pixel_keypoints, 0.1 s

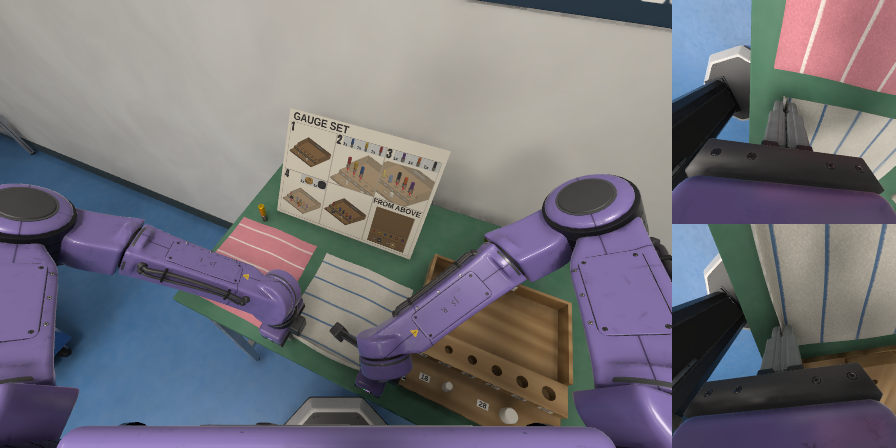R 76 320 627, 0 59 81, 43 -73 53, 3. L -109 249 679, -1 59 81, 43 -73 54, 6. Base. Head 0 54. Camera 710, 0 -59 -81

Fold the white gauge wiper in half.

R547682486538708491541698485 L450611487458635486454646492 B500500500
